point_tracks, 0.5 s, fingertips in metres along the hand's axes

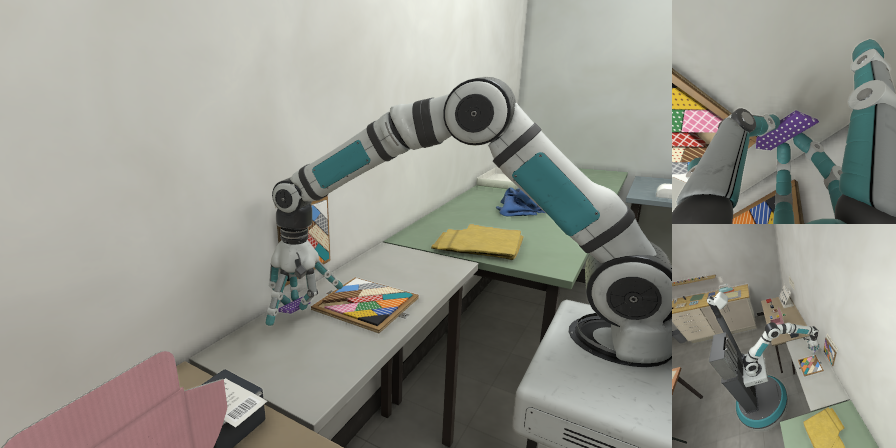R -92 174 1026, -1 94 34, -74 -24 63, 26, tips 0 -22 147, 104 -34 136, 12 16 147, -12 17 147, -108 -35 134. Base. Camera 542, -4 -95 -32
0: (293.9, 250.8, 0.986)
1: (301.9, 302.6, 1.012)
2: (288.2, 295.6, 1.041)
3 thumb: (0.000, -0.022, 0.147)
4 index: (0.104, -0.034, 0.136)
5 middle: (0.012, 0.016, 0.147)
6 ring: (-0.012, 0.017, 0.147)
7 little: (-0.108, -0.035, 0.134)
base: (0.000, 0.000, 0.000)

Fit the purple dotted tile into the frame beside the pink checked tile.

0: (325.0, 247.8, 0.968)
1: (325.7, 295.9, 1.016)
2: (312.0, 293.9, 1.016)
3 thumb: (0.000, -0.019, 0.146)
5 middle: (0.010, 0.014, 0.146)
6 ring: (-0.011, 0.014, 0.146)
